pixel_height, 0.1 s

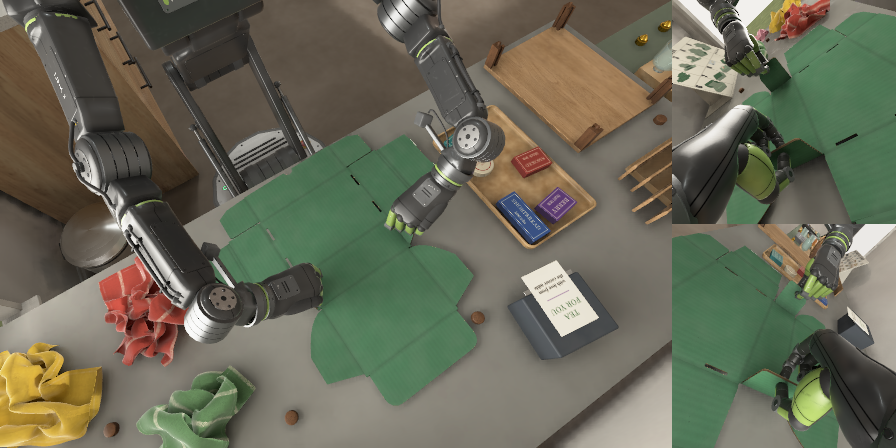R -98 686 161, 10 99 7, 87 -12 47, 0, tips 17 33 108, 20 46 105, 6 45 63, -10 43 56, -22 42 51. L 93 688 293, -10 99 -7, 77 12 62, 0, tips 17 -39 105, 19 -53 106, 6 -46 63, -10 -43 56, -22 -42 51. Base. Camera 741, -6 92 39, 100 6 0

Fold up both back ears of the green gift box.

R304285051500501500500t502515489i503485489m500500500r500500500l501499501 L400220052500501500500t503484489i503513490m500500500r500500500l501501501
